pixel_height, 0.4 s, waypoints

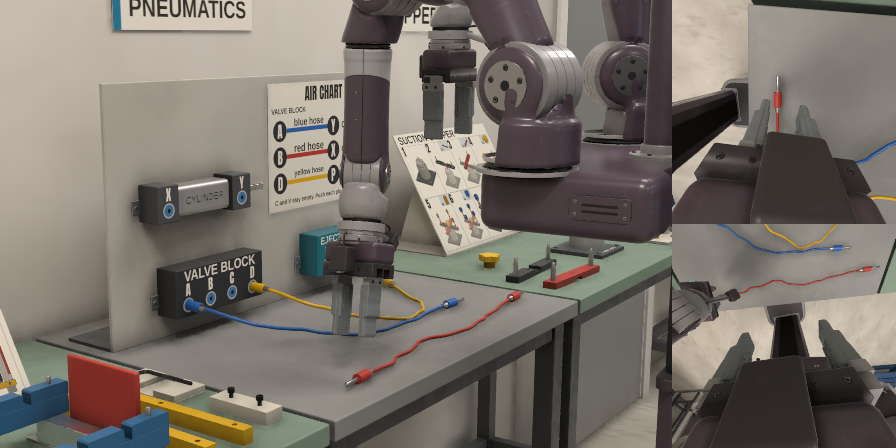R 177 142 1594, 0 100 0, 54 0 84, 94. L 25 411 1410, -8 96 -25, -74 11 66, 39. Base. Camera 488, 0 18 98, 100 0 0

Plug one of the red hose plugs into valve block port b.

R448128346500500500500 L362342056506482511500 B500500500
